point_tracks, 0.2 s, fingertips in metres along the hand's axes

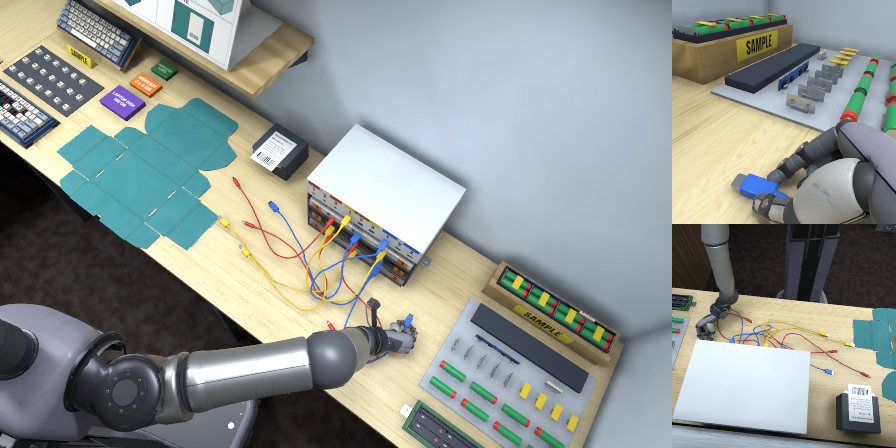R 176 254 1137, 30 -22 93, 87 46 -17, 3, tips 13 28 104, 14 50 105, 5 37 57, -8 34 51. Base. Camera 1130, 5 -45 -89
0: (397.3, 347.5, 1.026)
1: (401.3, 322.5, 1.139)
2: (409.7, 327.1, 1.135)
3 thumb: (0.013, 0.028, 0.104)
4 index: (0.014, 0.050, 0.105)
5 middle: (0.005, 0.037, 0.057)
6 ring: (-0.008, 0.034, 0.051)
base: (0.000, 0.000, 0.000)

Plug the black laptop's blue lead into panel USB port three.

0: (398.3, 346.1, 1.017)
1: (402.9, 321.4, 1.130)
2: (410.2, 325.4, 1.127)
3 thumb: (0.015, 0.048, 0.096)
4 index: (0.017, 0.030, 0.097)
5 middle: (0.005, 0.037, 0.055)
6 ring: (-0.008, 0.034, 0.049)
